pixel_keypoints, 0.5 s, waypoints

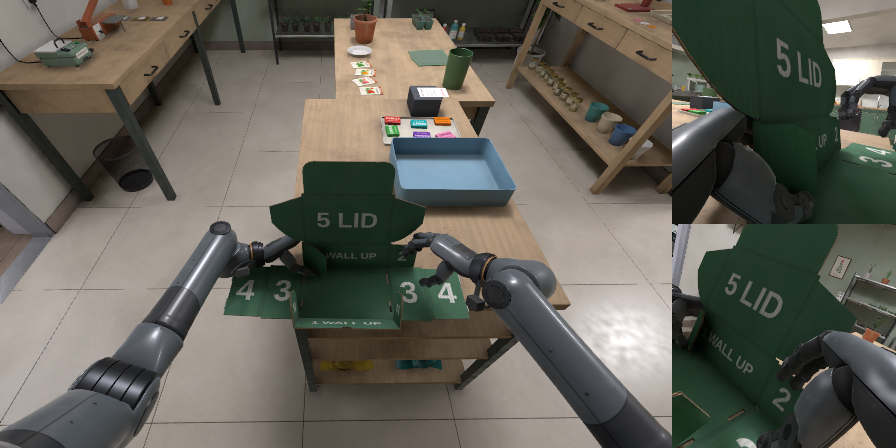R 182 93 692, -43 43 79, -38 -88 28, 56, tips 17 10 124, 27 82 125, 6 84 125, -16 83 121. L -43 93 767, 81 52 27, -51 85 -13, 46, tips 26 -21 123, 27 -84 125, 6 -83 125, -16 -83 121. Base. Head 0 49. Camera 1439, 0 -66 -75

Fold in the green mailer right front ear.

R619531503588586501571536504t500499500i500500500m500500500r500500500 L442522508473582506492535510t484527499i500501500r500499500 B500500500
